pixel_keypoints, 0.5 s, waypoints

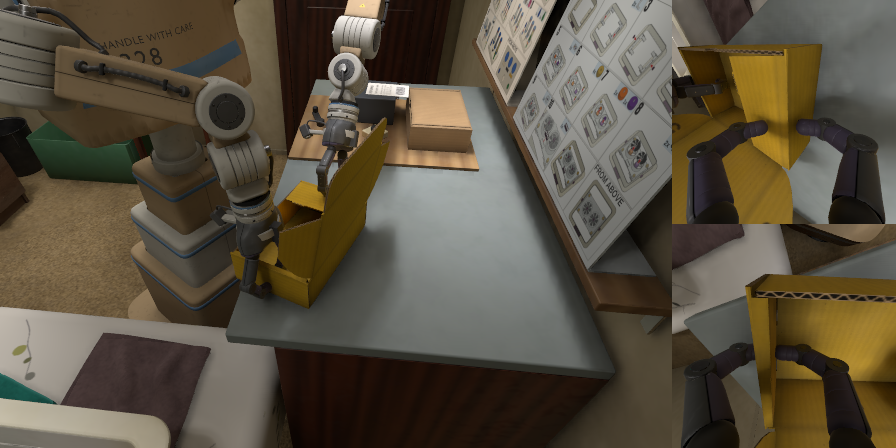R -102 97 672, 12 78 62, 45 -60 67, 4, tips 0 -24 130, 0 -3 127. L -11 -51 773, -15 98 9, 35 -3 93, 29, tips 0 21 129, 0 -25 131. Base. Camera 535, 1 -74 -67

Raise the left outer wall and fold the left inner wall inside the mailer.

R424502503437589506443577501t500516492i500479479 L501373495496464494490465516t500496499i500506498 B500500500
